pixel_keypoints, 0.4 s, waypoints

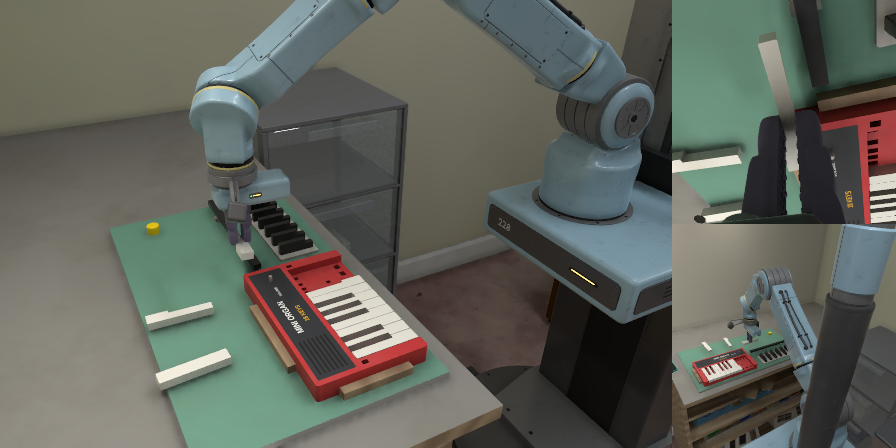R -144 16 849, -1 87 49, 91 -20 37, 7. Base. Camera 514, 0 -87 -49

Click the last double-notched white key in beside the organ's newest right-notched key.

R447413473448534471453523480 B500500500
